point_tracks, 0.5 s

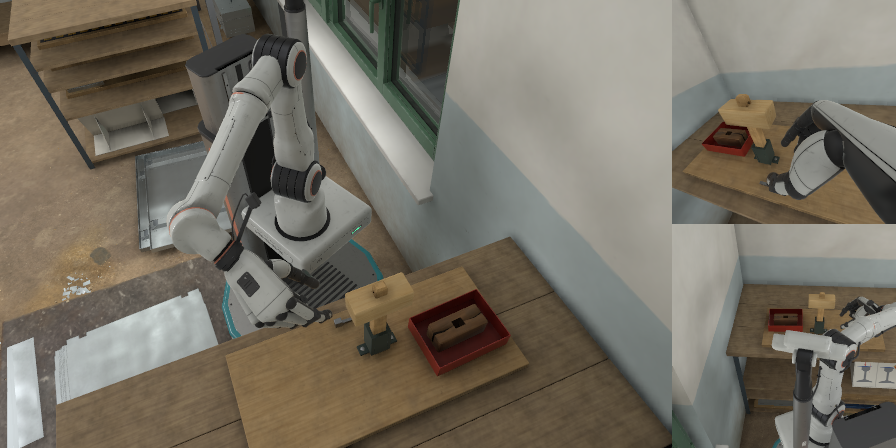R -37 155 968, 66 27 70, 35 71 -61, 36, tips 21 25 177, 22 103 178, 8 62 105, -14 57 93, -31 56 85. Camera 1031, -4 -63 -78
0: (273.5, 287.9, 0.885)
1: (312.8, 287.3, 0.986)
2: (321.8, 309.3, 0.951)
3: (0.021, 0.025, 0.177)
4: (0.022, 0.103, 0.178)
5: (0.008, 0.062, 0.105)
6: (-0.014, 0.057, 0.093)
7: (-0.031, 0.056, 0.085)

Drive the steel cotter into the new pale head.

0: (277.0, 309.3, 0.957)
1: (314.0, 309.3, 1.054)
2: (320.3, 325.2, 1.029)
3: (0.022, 0.038, 0.175)
4: (0.022, 0.093, 0.177)
5: (0.009, 0.062, 0.104)
7: (-0.030, 0.056, 0.083)
